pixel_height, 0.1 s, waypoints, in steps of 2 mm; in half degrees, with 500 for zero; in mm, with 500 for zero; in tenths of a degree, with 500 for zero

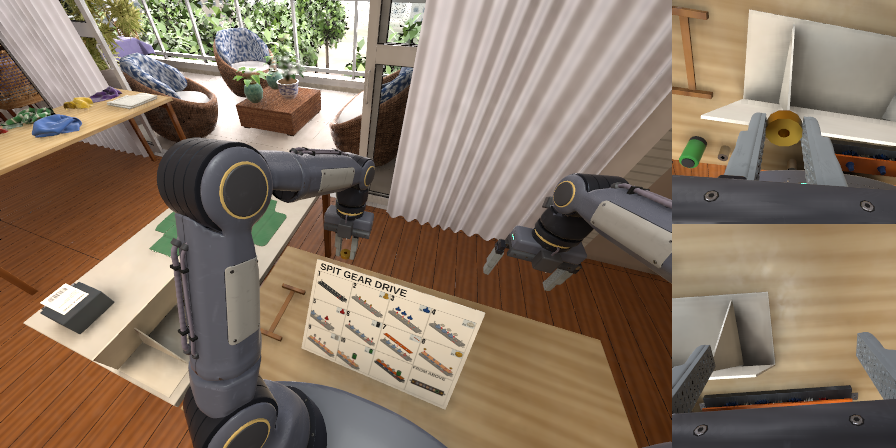R 400 476 313, 0 100 0, 94 0 -35, 110. L 25 519 413, -6 98 -19, 96 0 -29, 27. Base. Camera 1597, 0 71 71, 100 0 0

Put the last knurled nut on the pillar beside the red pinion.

R517275561500500500500 L353262549499500500473 B500500500
